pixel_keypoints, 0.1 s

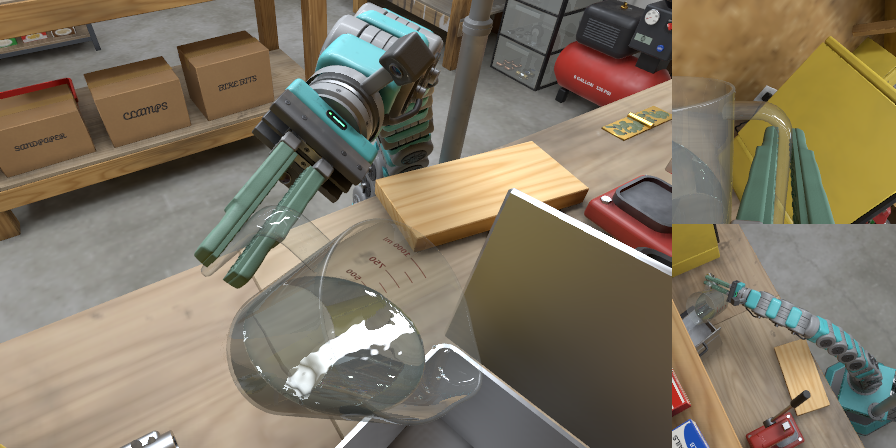R -61 18 261, -40 67 -63, -74 -64 -21, 10. Camera 1362, -1 -71 -70

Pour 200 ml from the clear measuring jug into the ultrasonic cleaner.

R490380498418566494391533499
